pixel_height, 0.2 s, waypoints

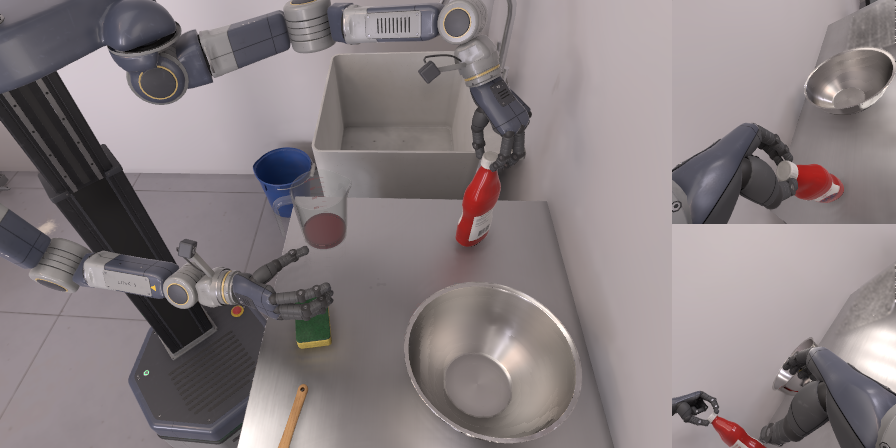R -91 618 444, 90 -8 42, 41 -12 -90, 84, tips 15 -2 124, 20 96 126, 4 97 125, -12 97 121, -28 97 106. L 232 549 622, -1 100 -1, -61 0 79, 22, tips 15 -27 124, 23 -62 125, 5 -64 126, -10 -43 56, -22 -42 50. Camera 793, -6 75 66, 100 8 0

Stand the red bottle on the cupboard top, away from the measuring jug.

R311270175500500500501t500499500i500500500m500500500r500500500l500500500 L500154237500498499486t501475491i498511496m500515494r500501500l500500500
